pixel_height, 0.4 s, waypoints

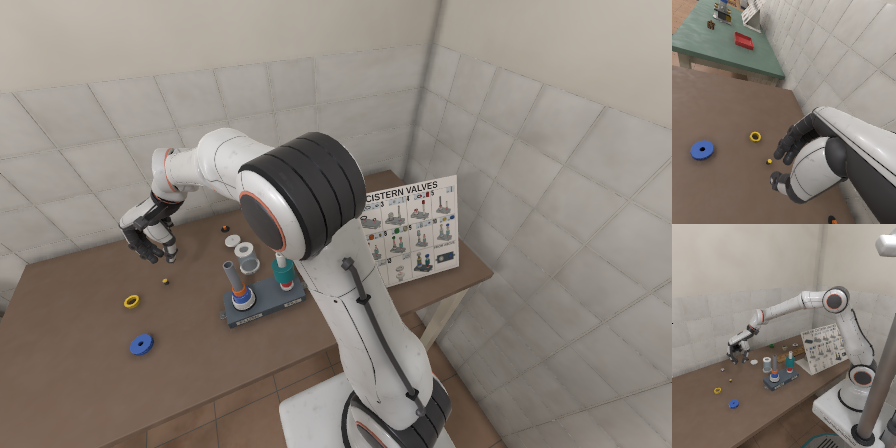R -459 572 444, -2 99 -12, -97 1 22, 21, tips 22 43 176, 33 85 178, 9 86 177, -14 57 92, -30 55 83. Base. Camera 737, 0 71 70, 100 0 0

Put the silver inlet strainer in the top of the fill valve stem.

R155260129501500501499t500501500i500502501m500501500r500500502l500500501 B500500499
